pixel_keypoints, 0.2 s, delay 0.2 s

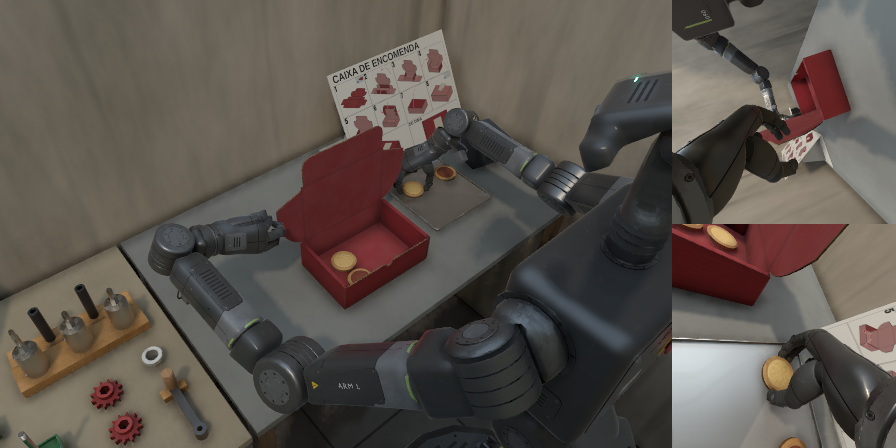R 205 -99 1480, 0 70 72, -100 4 -4, 54, tips 15 9 125, 24 78 126, 6 78 125, -10 40 60, -21 39 55. L -154 7 1132, 16 -34 93, -98 -13 12, 40, tips 15 -19 124, 24 -74 125, 6 -74 125, -10 -40 66, -22 -40 59. Base. Camera 1838, 0 -71 -71

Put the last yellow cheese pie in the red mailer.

R581377482587430484565432483t500506500i500498500m500497499r500501499l500501498 L406536500413501500437506500t500500500i500500500m500500500r500500500l500500500 B500500500
